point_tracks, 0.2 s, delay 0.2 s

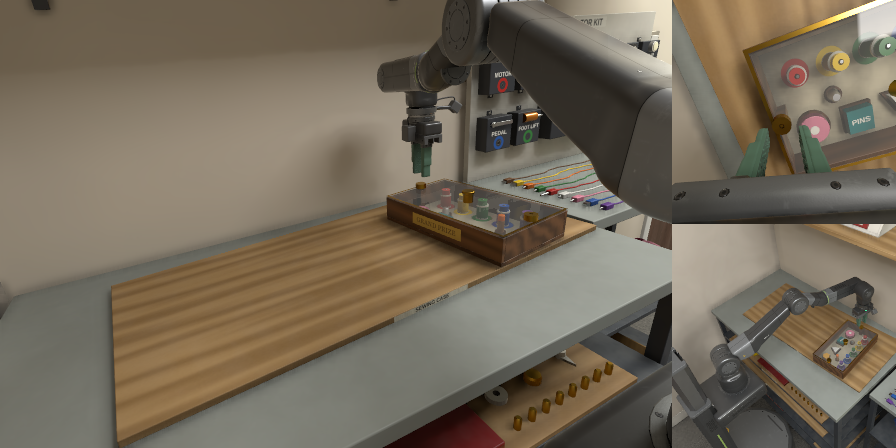R 212 -134 962, 8 92 37, 31 33 -89, 32. Base. Camera 381, -9 -92 -38
0: (420.2, 119.7, 0.918)
1: (415.1, 167.0, 0.986)
2: (425.8, 171.3, 0.939)
base: (0.000, 0.000, 0.000)

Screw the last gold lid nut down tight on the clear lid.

0: (429.6, 91.7, 0.839)
1: (420.6, 144.3, 0.918)
2: (438.5, 149.6, 0.850)
